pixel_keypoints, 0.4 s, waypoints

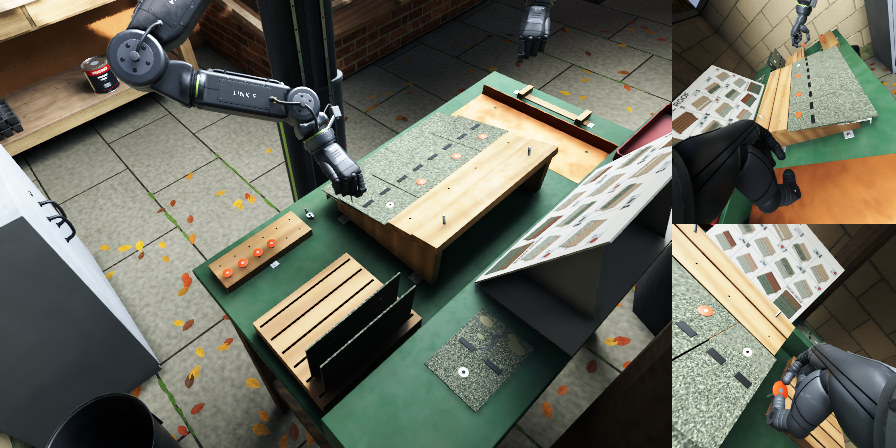R 29 -62 929, 14 73 67, 67 43 -61, 8, tips 15 24 91, 15 52 92, 5 38 55, -8 35 49, -18 34 45. L 450 -403 1091, 8 64 76, 33 -74 59, 7, tips 15 -25 91, 15 -54 92, 5 -37 62, -8 -33 55, -18 -32 50. Base. Camera 1625, -8 -64 -76

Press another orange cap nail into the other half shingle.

R538372500542444493550447500t500504499i500496499m500500500r500500500l500500500 L694179500682248502681258498t500501500i500500500m500500500r500500500l500500500 B500500500
